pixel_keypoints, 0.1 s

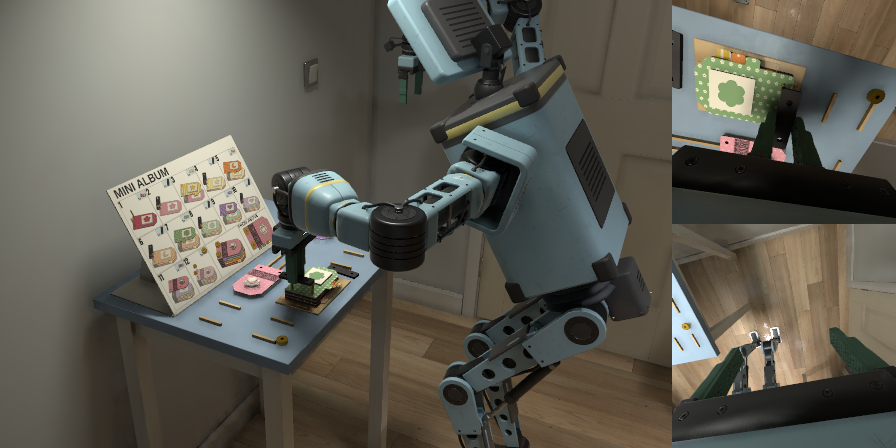R 221 -382 2002, 0 90 44, 45 -39 80, 110. L -87 110 1467, 0 90 43, -45 39 -80, 21. Base. Camera 813, 0 -90 -44

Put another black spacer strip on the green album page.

R575246500 L463500502461578505468569499 B500500500
